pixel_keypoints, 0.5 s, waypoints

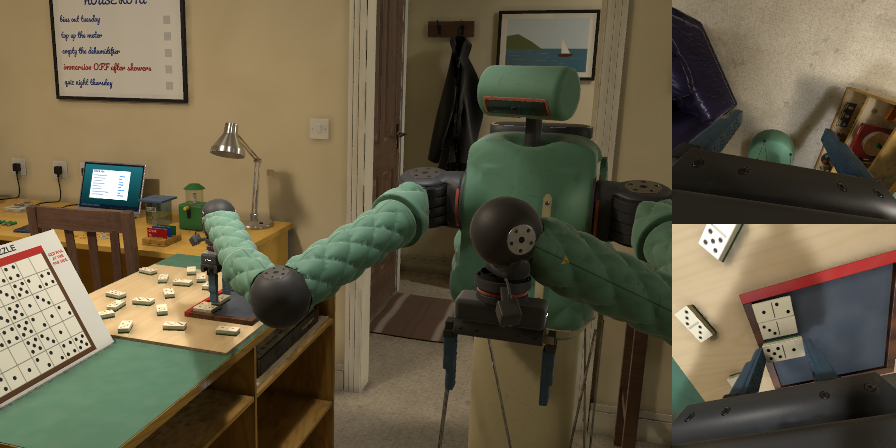R -299 182 1828, -1 98 22, 35 -20 91, 53. L 210 213 925, -1 97 22, -93 -9 35, 110. Base. Camera 652, 1 -98 -22

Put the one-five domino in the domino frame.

R384540501379612503391602499 L663610500 B500500500
